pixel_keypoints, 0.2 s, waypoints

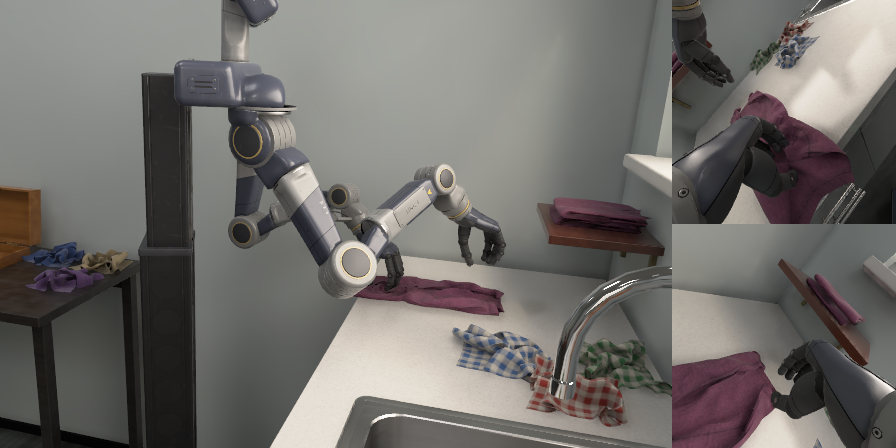R 327 79 1369, 8 95 30, 93 -18 32, 26, tips 15 26 124, 21 67 125, 4 68 125, -12 68 121, -28 70 109. L 107 148 1472, 0 97 22, -82 -12 55, 36, tips 15 -22 124, 21 -74 125, 4 -73 125, -12 -68 122, -28 -70 109. Base. Camera 1442, 5 -97 -25

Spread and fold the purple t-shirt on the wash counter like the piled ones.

R639475500632552501647547500t500500500i500500500m500501500r500500500l500500500 L542519500533586499550591502t500499500i500501500m500499500r500500500l500500500 B500500500
